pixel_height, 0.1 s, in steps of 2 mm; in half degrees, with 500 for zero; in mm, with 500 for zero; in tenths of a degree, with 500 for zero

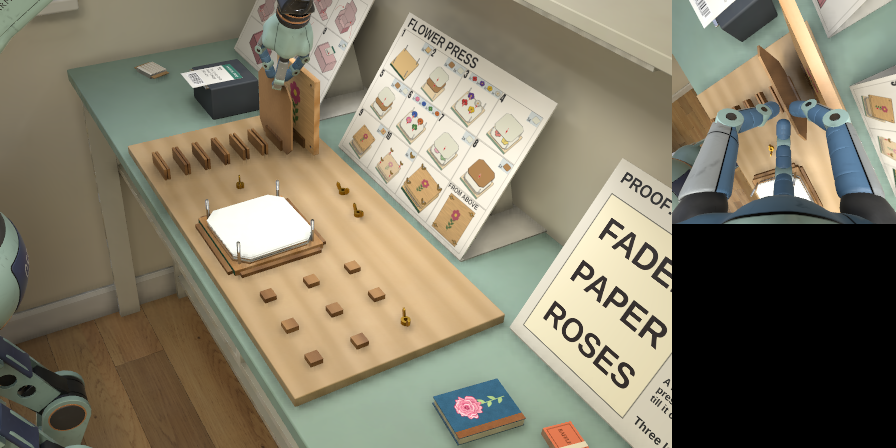R -90 657 1363, -20 92 35, 83 35 -44, 14, tips 0 -15 146, 14 8 147, -13 7 146. Base. Camera 1632, 2 59 81, 100 -3 0

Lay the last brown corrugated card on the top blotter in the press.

R277081482500500500500t500499499i501501499m499500499 B500500500
